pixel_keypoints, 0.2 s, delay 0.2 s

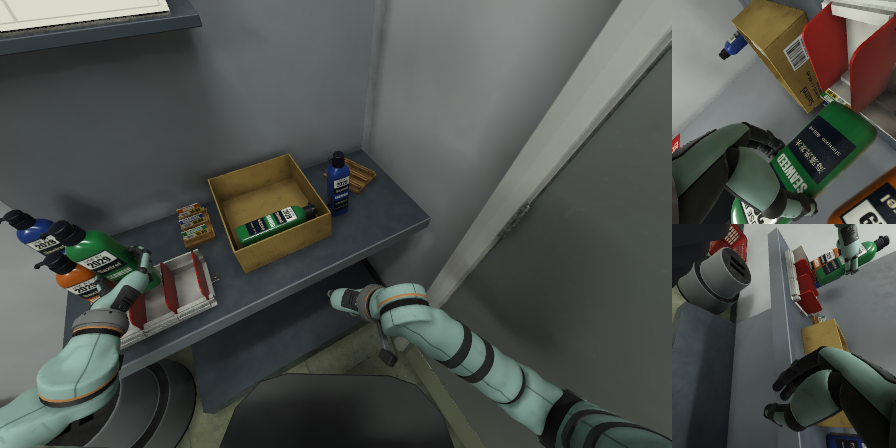R 22 176 573, 7 33 94, -95 -26 17, 15, tips 12 26 104, 18 53 105, 4 53 105. L -406 76 484, -74 -45 49, -66 63 -41, 52, tips 15 -6 105, 19 -70 105, 4 -71 105. Base. Head 1 48. Camera 1420, 0 -62 -79

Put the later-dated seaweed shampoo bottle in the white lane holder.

R506613500517622499500612501t500500500i500500500m500500500 L309627506265584498298553493t501457488i498527494m499515497 B500500500
